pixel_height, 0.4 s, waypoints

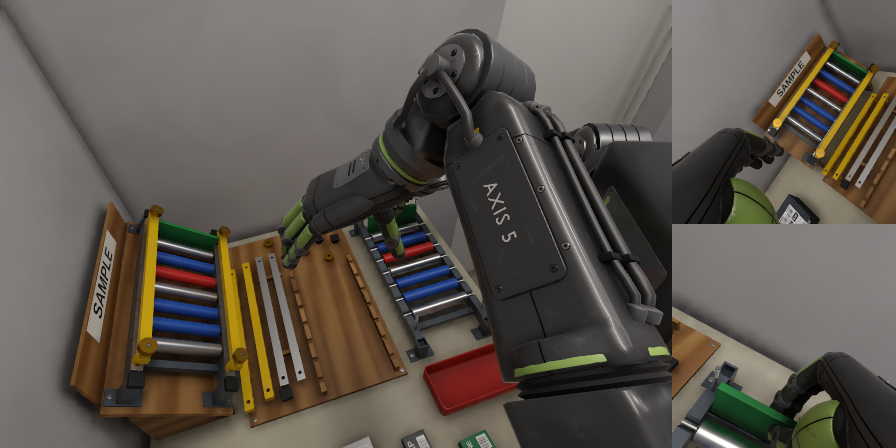R 109 698 754, -21 98 -6, -29 0 96, 3, tips 15 37 124, 23 55 125, 7 55 125, -10 42 56, -22 42 51. L -9 322 293, 0 100 0, 99 0 -13, 96, tips 15 12 123, 21 -106 124, 4 -106 125, -13 -107 122, -28 -104 102. Base. Camera 782, -5 70 72, 100 6 0

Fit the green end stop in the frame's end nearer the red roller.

R391215071500500500497t502515495i499493497m498491496r500501500l500500500 L346246460500500500500 B500500500
